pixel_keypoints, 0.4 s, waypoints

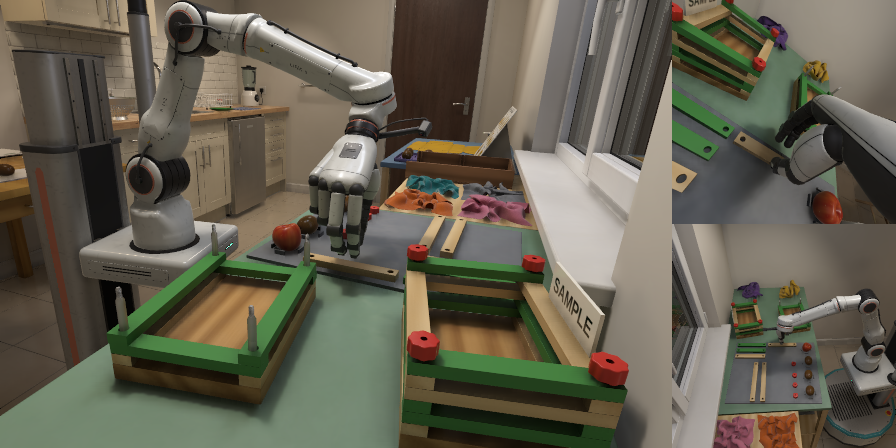R 32 33 770, -4 95 32, -38 29 -88, 29, tips 21 41 176, 33 92 178, 9 92 178, -14 57 94, -30 55 85. Base. Camera 347, 4 -95 -32

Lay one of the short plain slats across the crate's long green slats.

R517462520518548516510560523t499501499i500500500m500500500r500500500l500500500 B500500500
